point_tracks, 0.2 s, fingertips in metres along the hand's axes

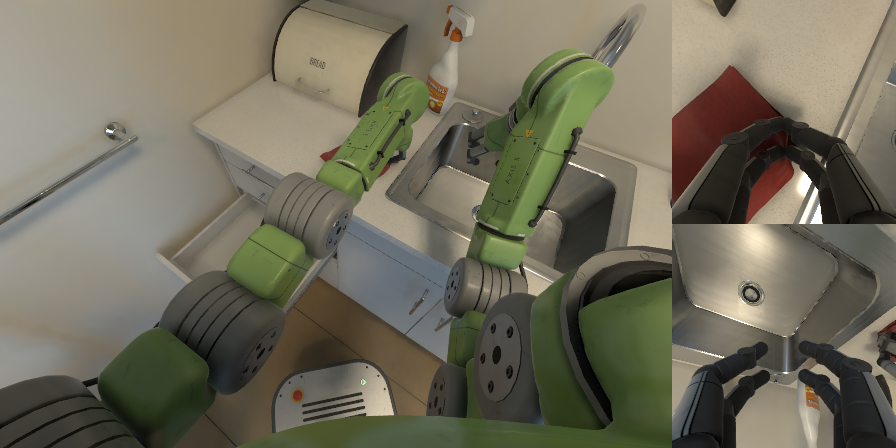R 343 -157 613, 15 9 98, -98 -10 16, 33, tips 18 -25 146, 18 25 147, -18 25 147, -18 -25 147. L 142 -197 763, 7 15 99, 99 14 -9, 0, tips 18 3 147, 18 -6 148, -18 -6 147, -18 9 147. Camera 1470, 0 -54 -84
0: (514.4, 130.1, 0.495)
1: (500.8, 153.7, 0.609)
2: (475.3, 152.2, 0.617)
3 thumb: (0.018, -0.025, 0.146)
4 index: (0.018, 0.025, 0.147)
5 middle: (-0.018, 0.025, 0.147)
6 ring: (-0.018, -0.025, 0.147)
10: (392.0, 131.9, 0.645)
11: (389.5, 152.9, 0.762)
12: (382.4, 152.1, 0.764)
13 thumb: (0.018, 0.003, 0.147)
14 index: (0.018, -0.006, 0.148)
15 middle: (-0.018, -0.006, 0.147)
16 ring: (-0.018, 0.009, 0.147)

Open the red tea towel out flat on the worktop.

0: (514.4, 130.1, 0.495)
1: (501.0, 153.7, 0.609)
2: (475.3, 152.2, 0.617)
3 thumb: (0.018, -0.025, 0.147)
10: (389.6, 129.3, 0.639)
11: (387.6, 150.8, 0.757)
12: (380.2, 150.0, 0.759)
13 thumb: (0.018, -0.030, 0.122)
14 index: (0.018, 0.043, 0.106)
15 middle: (-0.018, 0.040, 0.109)
16 ring: (-0.018, -0.038, 0.109)
